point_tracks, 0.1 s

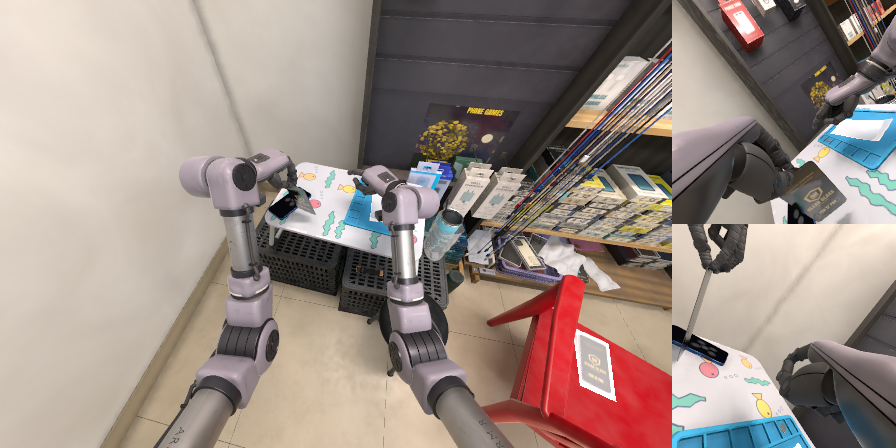R 81 -109 704, -28 15 95, -43 -90 1, 0, tips 33 78 94, 26 110 122, 5 40 64, -11 38 58, -27 36 55. L -121 -108 594, 22 30 93, -49 86 -16, 0, tips 15 -43 123, 21 -52 125, 5 -52 124, -12 -43 56, -28 -40 51. Base. Head -3 53. Camera 1150, 0 -60 -80
0: (378.1, 175.1, 0.590)
1: (362.0, 191.3, 0.704)
2: (359.2, 185.6, 0.705)
3: (0.033, 0.078, 0.094)
4: (0.026, 0.110, 0.122)
5: (0.005, 0.040, 0.064)
6: (-0.011, 0.038, 0.058)
7: (-0.027, 0.036, 0.055)
10: (266.5, 156.1, 0.483)
11: (287.5, 185.3, 0.592)
12: (291.4, 179.1, 0.596)
13: (0.015, -0.043, 0.123)
14: (0.021, -0.052, 0.125)
15: (0.005, -0.052, 0.124)
16: (-0.012, -0.043, 0.056)
17: (-0.028, -0.040, 0.051)
base: (0.000, 0.000, 0.000)
head: (-0.052, 0.929)

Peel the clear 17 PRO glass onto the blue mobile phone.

0: (378.1, 175.4, 0.590)
1: (362.0, 191.6, 0.704)
2: (359.2, 185.9, 0.704)
10: (257.8, 167.7, 0.480)
11: (284.1, 190.6, 0.592)
12: (287.6, 184.0, 0.593)
13: (0.019, -0.070, 0.108)
14: (0.020, -0.036, 0.117)
15: (0.005, -0.040, 0.117)
16: (-0.012, -0.043, 0.055)
17: (-0.027, -0.040, 0.051)
